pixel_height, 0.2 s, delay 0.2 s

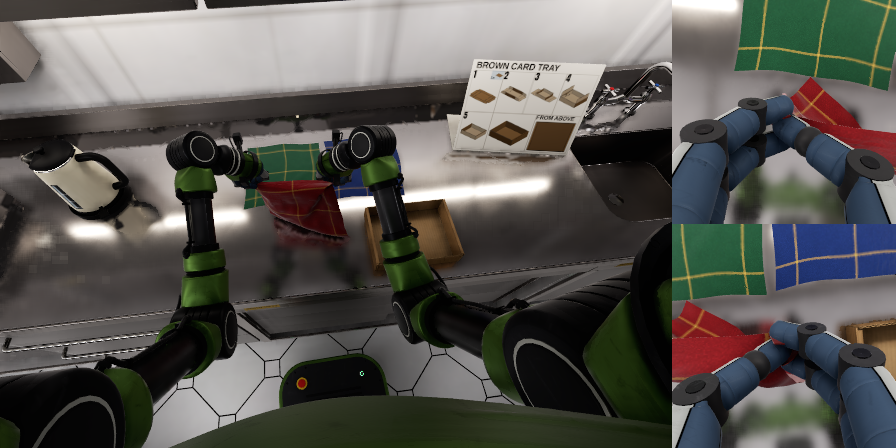R -5 664 505, -3 94 35, 100 0 8, 0, tips 0 -4 144, 12 0 145, -12 4 147. L -222 664 497, -5 94 35, 99 0 14, 0, tips 0 1 143, 12 -3 147, -12 0 145. Base. Camera 873, 0 88 48, 100 0 0

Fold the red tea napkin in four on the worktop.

R326155261510500500501t500528481i500479487m500474485 L242162262509499501500t500475484i500525485m500519489 B500500500
